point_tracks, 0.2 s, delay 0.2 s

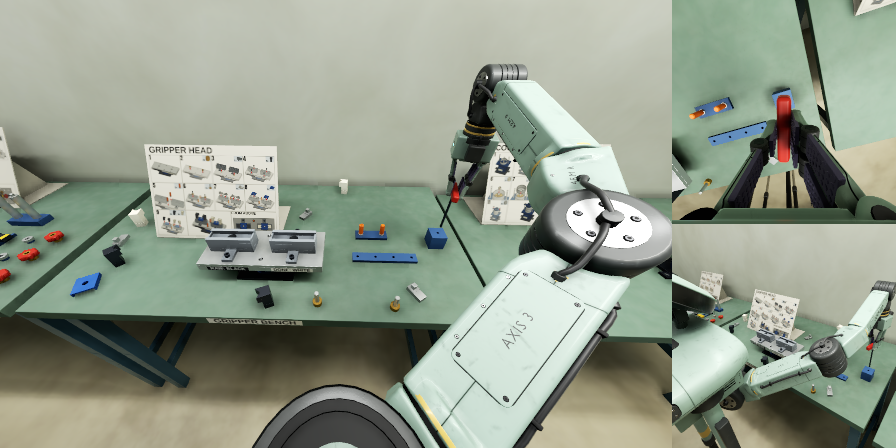R 324 -93 608, 0 76 65, 95 21 -24, 15. Base. Head 1 41. Camera 537, 0 -76 -65
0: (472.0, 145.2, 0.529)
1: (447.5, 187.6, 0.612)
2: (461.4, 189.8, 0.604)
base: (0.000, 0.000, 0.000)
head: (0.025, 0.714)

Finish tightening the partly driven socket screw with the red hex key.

0: (472.6, 144.2, 0.528)
1: (452.3, 188.9, 0.602)
2: (457.4, 187.0, 0.610)
